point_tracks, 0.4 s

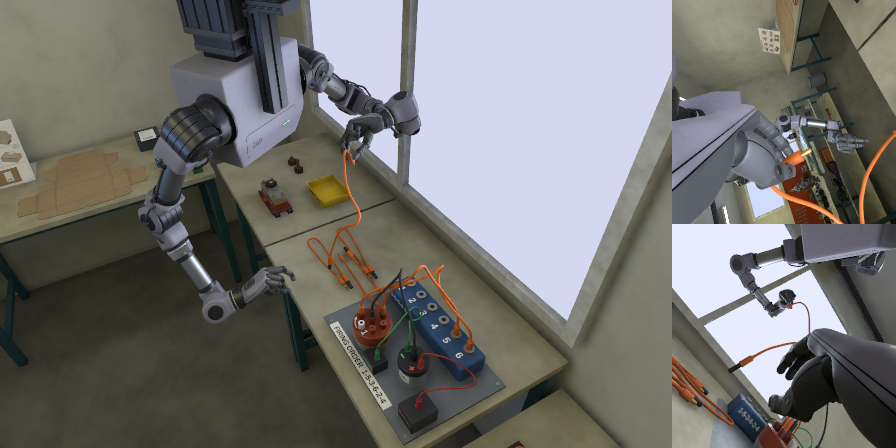R -143 179 1378, 92 18 36, 29 -91 -29, 30, tips 15 24 124, 23 70 125, 5 69 125, -11 40 66, -27 38 60. L 44 -201 1336, -34 86 -38, 92 21 -34, 7, tips 14 -34 125, 21 -57 126, 5 -56 125, -12 -43 56, -28 -40 51. Base. Camera 1983, -6 -77 -64
0: (248.5, 277.0, 1.335)
1: (285.5, 289.7, 1.386)
2: (289.9, 275.1, 1.371)
3: (0.015, 0.024, 0.124)
4: (0.023, 0.070, 0.125)
5: (0.005, 0.069, 0.125)
6: (-0.011, 0.040, 0.066)
7: (-0.027, 0.038, 0.060)
10: (362.9, 122.3, 1.382)
11: (354.5, 154.9, 1.332)
12: (345.8, 153.5, 1.341)
13: (0.014, -0.034, 0.125)
14: (0.021, -0.057, 0.126)
15: (0.005, -0.056, 0.125)
16: (-0.012, -0.043, 0.056)
17: (-0.028, -0.040, 0.051)
base: (0.000, 0.000, 0.000)

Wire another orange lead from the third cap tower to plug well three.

0: (253.1, 277.5, 1.344)
1: (291.5, 286.8, 1.389)
2: (293.1, 270.4, 1.386)
6: (-0.012, 0.040, 0.065)
10: (363.1, 122.8, 1.384)
11: (353.6, 155.2, 1.335)
12: (347.1, 154.1, 1.341)
13: (0.019, -0.068, 0.110)
14: (0.020, -0.040, 0.119)
15: (0.005, -0.042, 0.118)
16: (-0.012, -0.042, 0.056)
17: (-0.027, -0.040, 0.051)
